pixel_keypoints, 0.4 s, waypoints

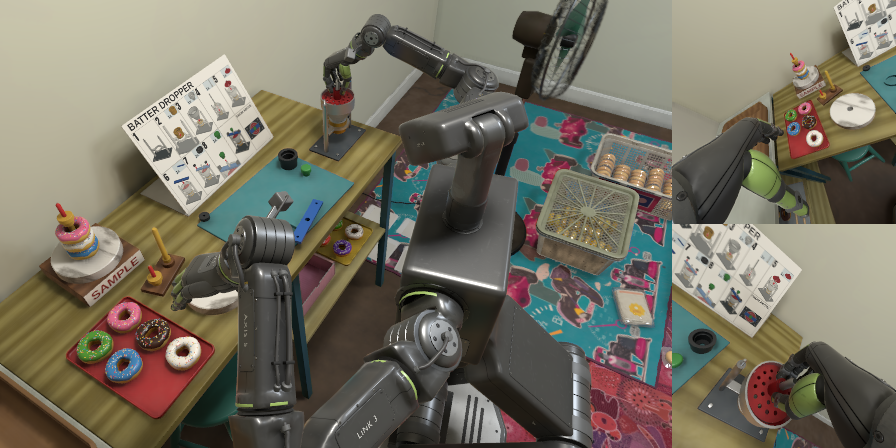R 3 -391 1444, -1 68 73, -86 -37 34, 16, tips 15 30 125, 21 62 126, 4 60 125, -12 54 122, -27 56 110. L -184 123 806, 2 68 74, 95 21 -22, 96, tips 15 12 123, 21 -106 124, 4 -106 125, -13 -107 122, -28 -104 102. Base. Camera 1791, -1 -67 -74

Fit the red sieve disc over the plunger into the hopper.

R500250511503309512497305509t501512497i500491497m500498499r500500500l500500500 L371542500
